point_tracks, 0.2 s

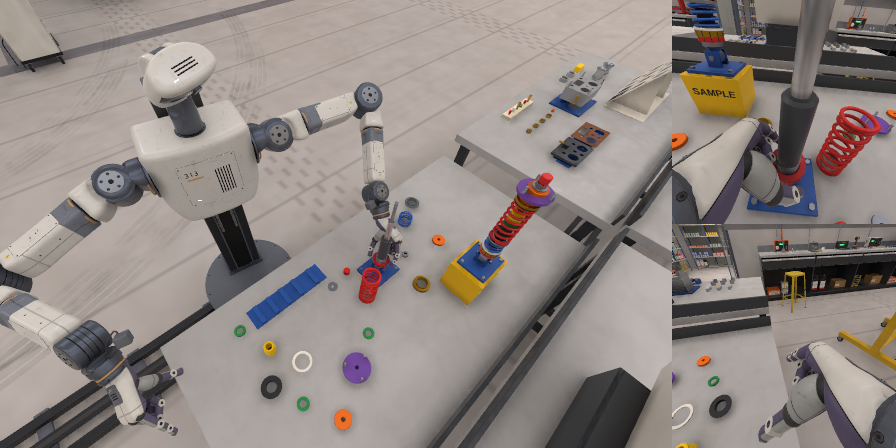R -356 391 685, 57 40 72, 19 79 -59, 72, tips 15 -12 123, 15 106 124, 6 43 74, -10 40 66, -21 39 60. L 156 116 1052, -32 91 27, -88 -39 26, 45, tips 15 -6 124, 15 -88 125, 6 -44 74, -10 -40 66, -22 -39 59. Base. Camera 987, 3 -60 -80
0: (115.8, 400.3, 0.599)
1: (176.6, 377.2, 0.712)
2: (171.7, 423.8, 0.658)
3: (0.015, -0.012, 0.123)
4: (0.015, 0.106, 0.124)
5: (0.006, 0.043, 0.074)
6: (-0.010, 0.040, 0.066)
7: (-0.021, 0.039, 0.060)
10: (394.0, 225.0, 1.020)
11: (372.1, 253.0, 1.060)
12: (389.6, 261.0, 1.043)
13: (0.015, -0.006, 0.124)
14: (0.015, -0.088, 0.125)
15: (0.006, -0.044, 0.074)
16: (-0.010, -0.040, 0.066)
17: (-0.022, -0.039, 0.059)
base: (0.000, 0.000, 0.000)

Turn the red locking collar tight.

0: (115.7, 400.2, 0.599)
1: (176.6, 377.1, 0.712)
2: (171.7, 423.7, 0.658)
4: (0.016, 0.106, 0.124)
5: (0.006, 0.044, 0.074)
10: (392.5, 224.5, 1.021)
11: (371.8, 253.4, 1.059)
12: (389.7, 260.5, 1.044)
16: (-0.010, -0.040, 0.065)
